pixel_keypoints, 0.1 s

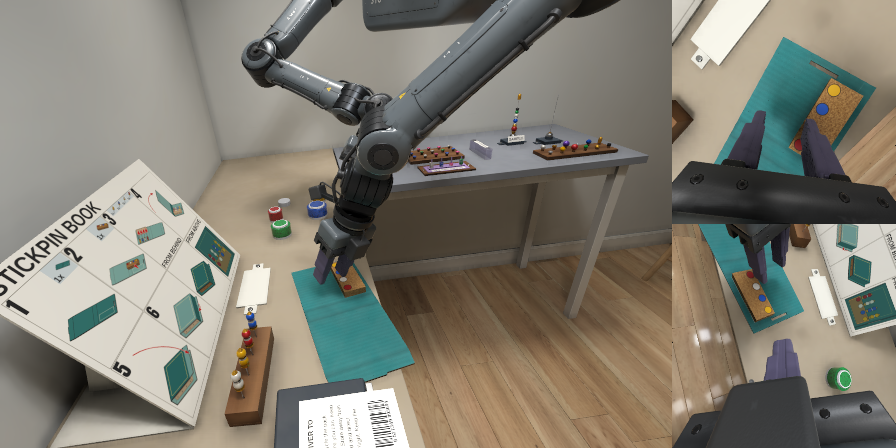R 27 -67 767, -37 92 -13, -90 -39 -17, 0. L -9 92 660, -27 76 59, 79 -18 59, 42. Base. Camera 453, -8 -87 -48

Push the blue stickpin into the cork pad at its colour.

R531404466 L521522459491575457476587455 B500500500
